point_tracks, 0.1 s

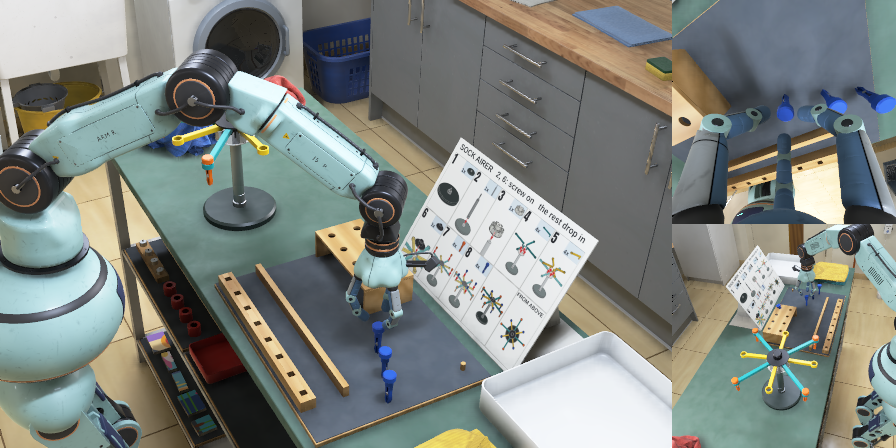R 79 164 1631, 0 82 57, -50 49 -71, 36, tips 0 -26 147, 22 13 147, -22 13 147. Base. Camera 1158, 0 -83 -56
0: (380.4, 260.4, 1.562)
1: (385.4, 304.1, 1.651)
2: (371.2, 321.4, 1.611)
3: (0.000, -0.026, 0.147)
4: (0.022, 0.013, 0.147)
5: (-0.022, 0.013, 0.147)
base: (0.000, 0.000, 0.000)

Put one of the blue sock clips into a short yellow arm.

0: (378.6, 268.8, 1.570)
1: (384.3, 311.9, 1.658)
2: (370.0, 329.3, 1.619)
3: (0.000, -0.027, 0.147)
4: (0.023, 0.014, 0.147)
